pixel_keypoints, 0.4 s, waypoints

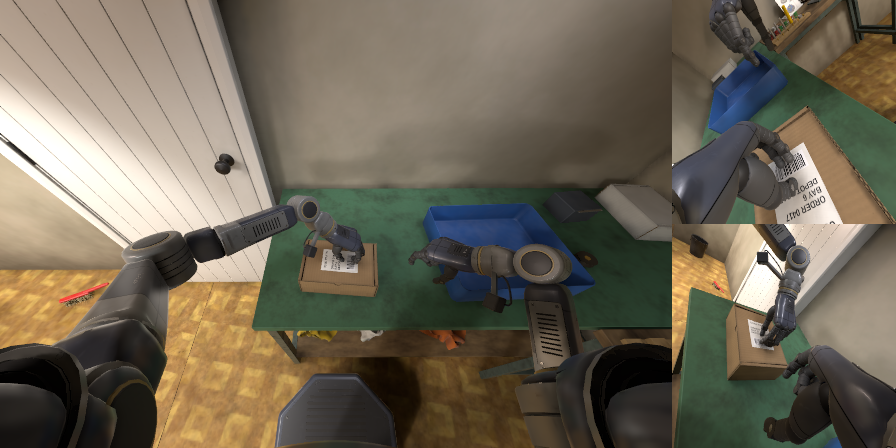R 229 121 580, -15 53 83, -76 -60 25, 38, tips 15 10 124, 15 83 125, 6 44 75, -10 40 66, -21 39 59. L 37 110 702, 4 64 76, -100 -3 7, 19, tips 15 -30 124, 24 -63 125, 6 -64 125, -10 -40 66, -22 -39 60. Base. Head 0 50. Camera 703, 0 -64 -77

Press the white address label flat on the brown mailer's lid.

R615538498599581495577556501t500500500i500500500r500500500l500500499 L511518509502552508518553507t500500500i500501500m500500500r500500499l500500499 B500500500
